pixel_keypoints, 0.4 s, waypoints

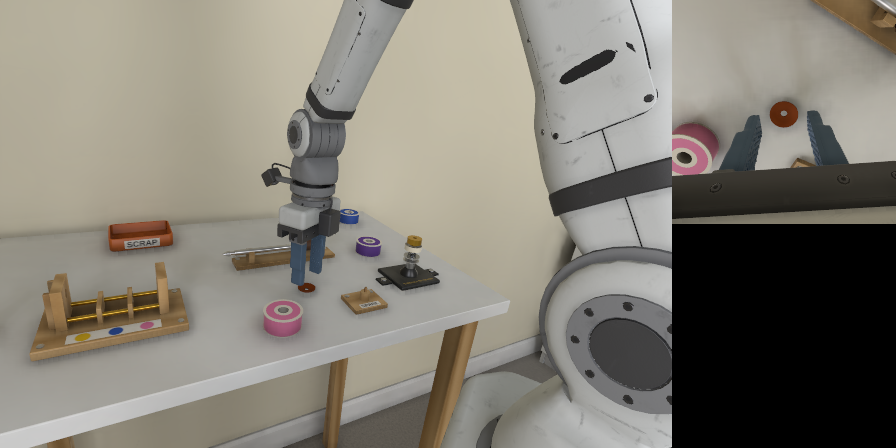R -48 79 624, -9 94 34, 49 -25 83, 43. Base. Camera 324, 9 -94 -34

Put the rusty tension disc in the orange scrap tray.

R475484510459596511480575509 B500500500
